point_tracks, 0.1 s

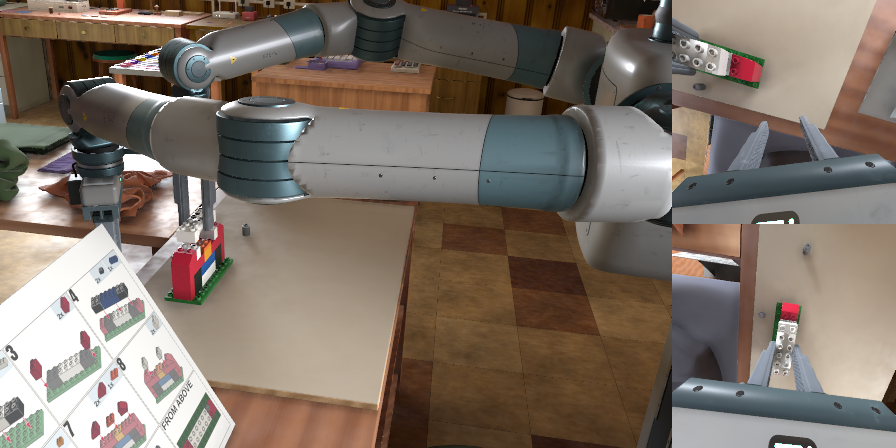R -233 -6 1113, -4 91 41, 98 11 -15, 30. L -334 77 1002, -3 91 40, 24 40 -88, 58. Base. Camera 580, 3 -91 -41
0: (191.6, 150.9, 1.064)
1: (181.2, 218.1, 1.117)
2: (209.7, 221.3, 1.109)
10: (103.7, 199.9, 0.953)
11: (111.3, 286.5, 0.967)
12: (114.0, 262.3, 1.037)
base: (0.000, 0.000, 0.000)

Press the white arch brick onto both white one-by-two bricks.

0: (192.7, 150.8, 1.065)
1: (184.9, 218.2, 1.117)
2: (207.9, 220.8, 1.111)
10: (104.5, 199.7, 0.955)
11: (112.1, 286.2, 0.969)
12: (114.7, 262.0, 1.038)
